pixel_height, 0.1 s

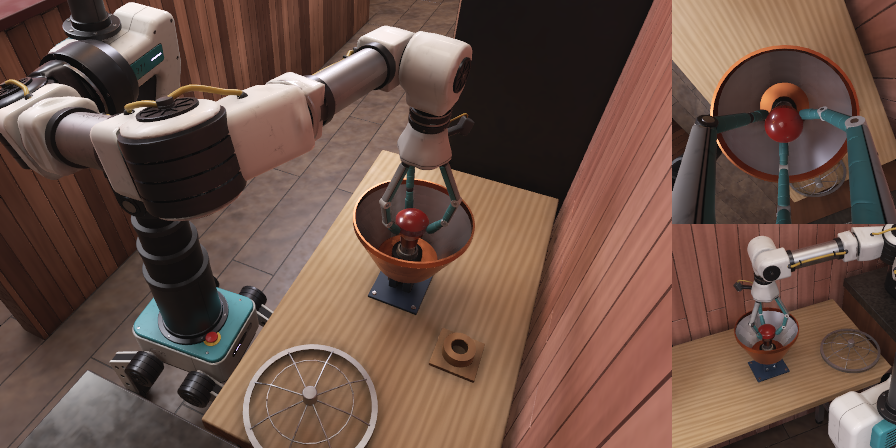R 135 615 617, -1 100 0, 4 0 -100, 52, tips 0 -33 199, 28 16 199, -28 16 199. Camera 793, 0 71 70, 100 0 0

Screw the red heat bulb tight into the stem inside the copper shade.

R411220178499550500485t500516496i480487494m520488494
